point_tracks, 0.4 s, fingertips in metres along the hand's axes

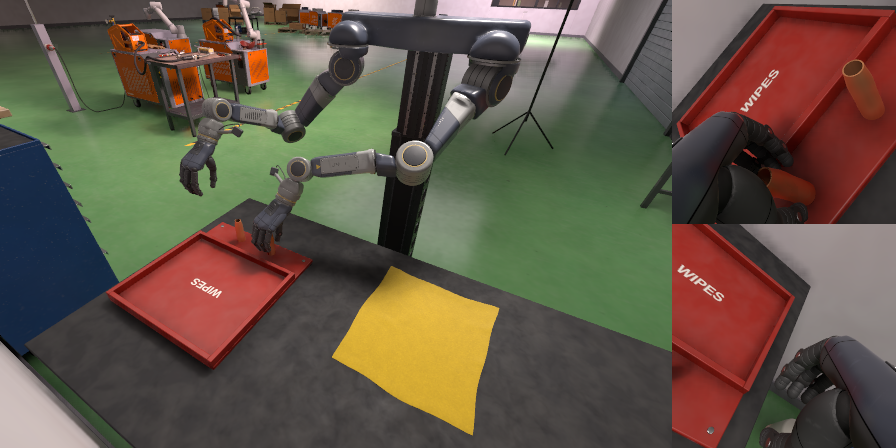R -403 -112 963, -3 81 59, -49 50 -71, 38, tips 15 20 124, 21 74 126, 4 73 126, -12 74 121, -28 76 110. L -198 51 928, -3 80 60, 76 -37 54, 36, tips 15 -21 124, 21 -72 125, 4 -72 125, -12 -69 122, -27 -73 110. Base. Camera 654, 3 -80 -59
0: (195.5, 150.2, 0.892)
1: (211.9, 183.0, 0.983)
2: (197.1, 190.8, 0.942)
3 thumb: (0.015, 0.020, 0.124)
4 index: (0.021, 0.074, 0.126)
5 middle: (0.004, 0.073, 0.126)
6 ring: (-0.012, 0.074, 0.121)
7 little: (-0.028, 0.076, 0.110)
10: (264.3, 206.8, 0.856)
11: (276.6, 236.6, 0.943)
12: (260.3, 244.1, 0.913)
13 thumb: (0.015, -0.021, 0.124)
14 index: (0.021, -0.072, 0.125)
15 middle: (0.004, -0.072, 0.125)
16 ring: (-0.012, -0.069, 0.122)
17 little: (-0.027, -0.073, 0.110)
base: (0.000, 0.000, 0.000)

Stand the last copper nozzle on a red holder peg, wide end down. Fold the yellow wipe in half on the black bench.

0: (195.6, 150.2, 0.892)
1: (211.9, 183.0, 0.983)
2: (197.1, 190.9, 0.942)
4 index: (0.021, 0.073, 0.126)
10: (263.6, 201.9, 0.846)
11: (276.3, 232.3, 0.933)
12: (259.3, 240.0, 0.902)
13 thumb: (0.015, -0.020, 0.124)
14 index: (0.021, -0.073, 0.125)
15 middle: (0.004, -0.073, 0.125)
16 ring: (-0.012, -0.074, 0.122)
17 little: (-0.027, -0.075, 0.110)
